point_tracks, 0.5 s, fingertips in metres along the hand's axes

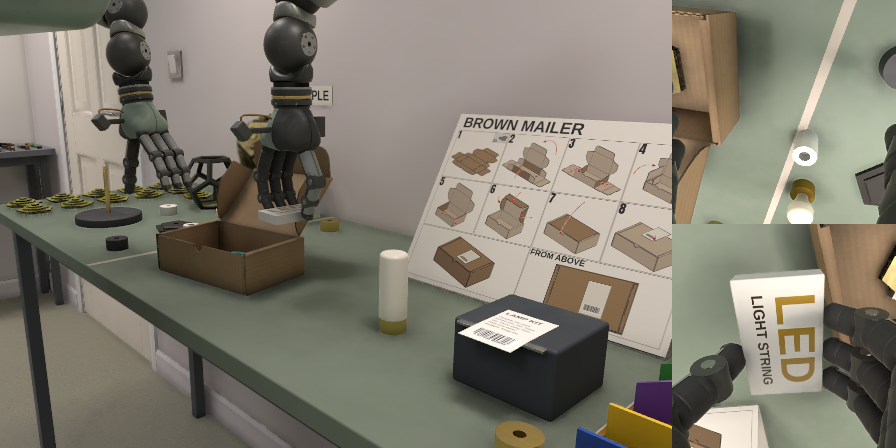R -64 -28 911, 0 97 23, -64 -17 75, 46, tips 0 -33 145, 23 31 147, 0 31 147, -23 31 146. L -340 -76 1111, 14 98 13, -78 3 63, 126, tips 0 76 145, 23 -74 146, 0 -74 146, -23 -74 147. Base. Camera 322, 0 -97 -23
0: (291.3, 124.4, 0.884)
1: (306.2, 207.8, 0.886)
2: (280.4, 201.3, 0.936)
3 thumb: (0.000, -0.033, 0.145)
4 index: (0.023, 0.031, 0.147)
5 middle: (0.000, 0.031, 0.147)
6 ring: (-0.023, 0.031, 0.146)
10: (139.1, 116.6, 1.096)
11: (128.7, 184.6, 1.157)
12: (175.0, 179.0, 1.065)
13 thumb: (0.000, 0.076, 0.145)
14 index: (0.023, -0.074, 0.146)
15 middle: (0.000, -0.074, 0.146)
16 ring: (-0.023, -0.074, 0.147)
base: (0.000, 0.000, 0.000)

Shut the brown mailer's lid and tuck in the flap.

0: (244.4, 130.2, 0.967)
1: (257.9, 205.3, 0.979)
2: (236.2, 201.6, 1.010)
3 thumb: (0.000, -0.029, 0.144)
4 index: (0.023, 0.029, 0.146)
5 middle: (0.000, 0.029, 0.146)
6 ring: (-0.023, 0.029, 0.146)
10: (139.0, 116.8, 1.096)
11: (128.6, 184.8, 1.158)
12: (174.8, 179.1, 1.066)
14 index: (0.023, -0.074, 0.147)
15 middle: (0.000, -0.074, 0.147)
16 ring: (-0.023, -0.074, 0.146)
